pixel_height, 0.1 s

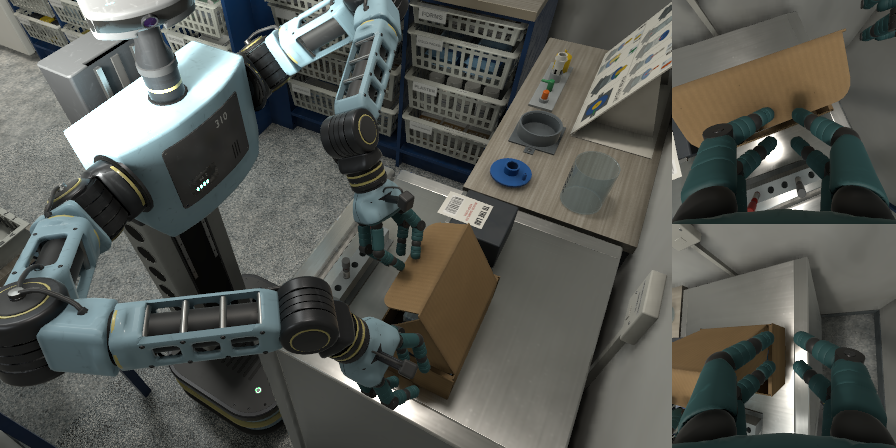R 68 676 290, 57 82 3, -47 35 -81, 19, tips 19 -18 131, 19 18 131, -19 18 131, -19 -18 131. L 73 668 491, 34 84 -42, -78 1 -62, 17, tips 18 16 131, 19 -18 131, -19 -16 131, -19 16 131. Base. Camera 855, -4 76 64, 100 5 0

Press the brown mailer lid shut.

R449357185522481513499i500500500m500500500r500501500 L399255186500500500501t500499499i500500501m500500500r500500500 B500500500
